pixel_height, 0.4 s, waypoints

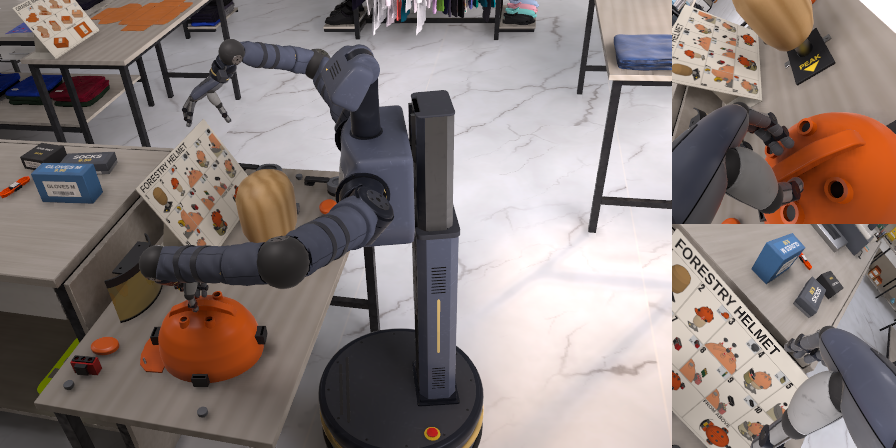R -456 835 1746, 0 100 0, -100 0 -1, 96, tips 15 -12 123, 21 106 124, 4 106 125, -13 107 122, -28 104 102. L -414 993 1132, 0 100 0, -7 0 -100, 34, tips 15 -23 124, 24 -71 125, 6 -71 126, -10 -40 66, -21 -39 59. Base. Camera 1163, -5 58 81, 100 9 0

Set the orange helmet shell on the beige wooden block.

R207120328t500500500 L198302158500500500499t500499501i500501501m500502500r500500500l500500500
